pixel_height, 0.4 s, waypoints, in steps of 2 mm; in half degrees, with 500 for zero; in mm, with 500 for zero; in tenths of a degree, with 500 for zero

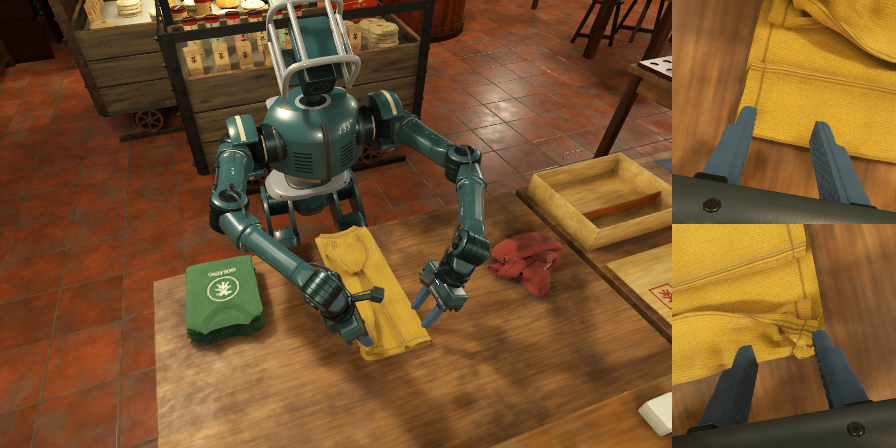R 45 822 524, 40 91 14, 31 1 -95, 43. L 182 823 571, -40 91 -14, -31 0 95, 42. Base. Camera 1691, -1 68 73, 100 2 0

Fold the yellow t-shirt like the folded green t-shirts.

R371343421504500499500 L422328422503500503500 B500500500
